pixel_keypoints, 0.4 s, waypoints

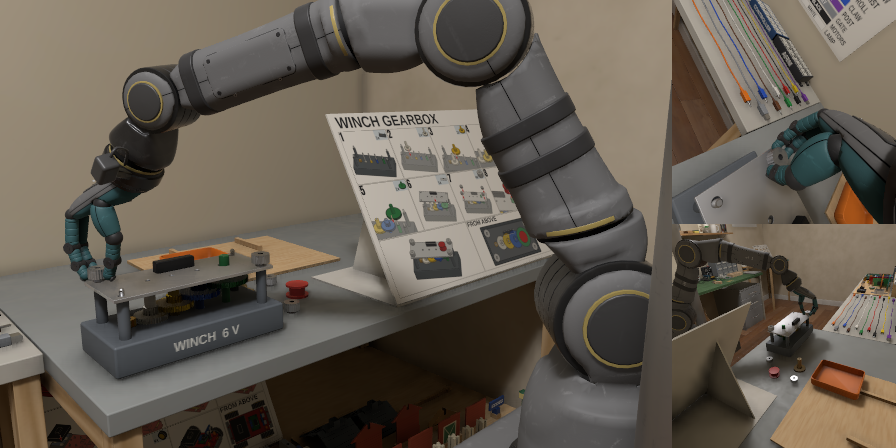R -268 52 689, 3 98 19, -89 -6 46, 15, tips 11 27 104, 21 54 105, 5 53 105. Base. Camera 290, -1 -98 -20

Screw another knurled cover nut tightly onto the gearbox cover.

R253408497260570496265562502t503515495i499495498m500494498 B500500500
